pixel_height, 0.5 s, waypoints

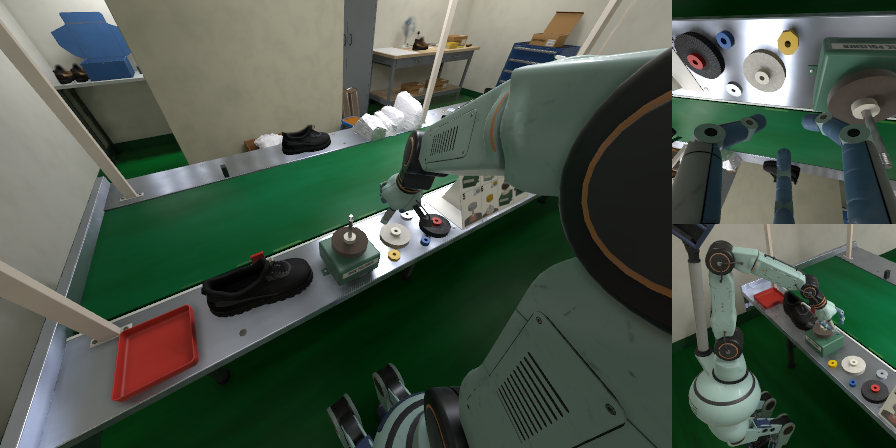R 155 414 478, -3 89 45, -100 -4 1, 47, tips 0 -32 147, 28 16 147, -27 15 146. Base. Camera 618, 0 70 71, 100 0 0

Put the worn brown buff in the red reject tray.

R358202247459499500501t500500500i500500500m500500500 B500500500
